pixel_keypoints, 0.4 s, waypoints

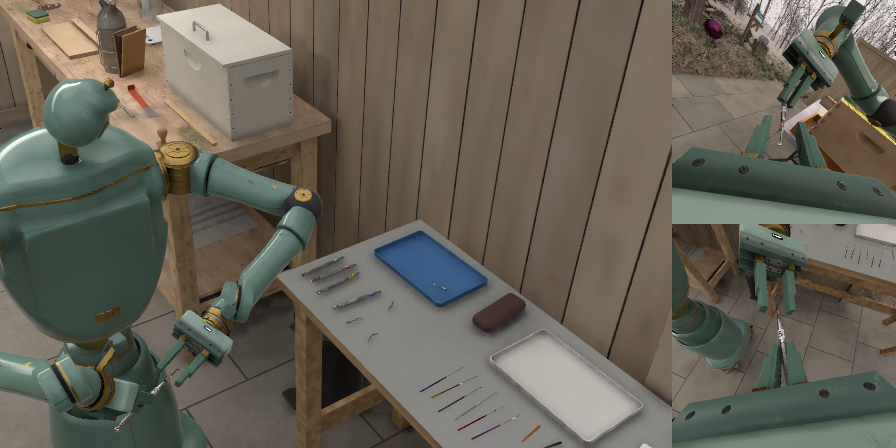R -346 312 1382, 38 30 87, 90 11 -43, 9. L -310 280 1447, -50 58 -65, -82 -55 14, 34. Camera 1291, 2 -82 -57

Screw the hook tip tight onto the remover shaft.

R265746500304755499313758502 L372668514326709504348733504
